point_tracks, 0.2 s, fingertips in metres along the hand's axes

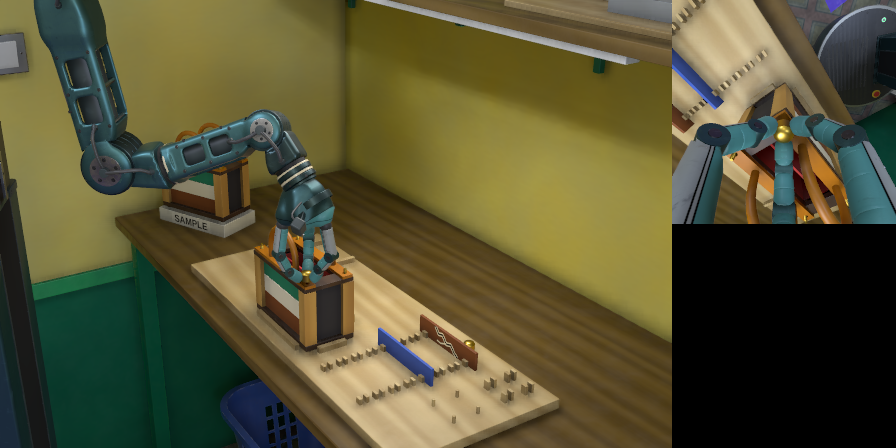R -49 79 1461, 1 92 39, -83 -22 52, 15, tips 0 -16 152, 13 8 152, -13 8 152. Base. Camera 813, -1 -92 -39
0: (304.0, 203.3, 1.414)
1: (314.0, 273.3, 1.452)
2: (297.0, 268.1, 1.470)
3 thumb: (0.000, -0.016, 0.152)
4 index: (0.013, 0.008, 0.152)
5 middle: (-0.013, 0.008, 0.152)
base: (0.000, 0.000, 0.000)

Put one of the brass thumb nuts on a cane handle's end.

0: (303.8, 204.3, 1.414)
1: (310.2, 273.1, 1.456)
2: (300.2, 270.1, 1.467)
3 thumb: (0.000, -0.009, 0.149)
4 index: (0.004, 0.001, 0.147)
5 middle: (-0.004, 0.001, 0.147)
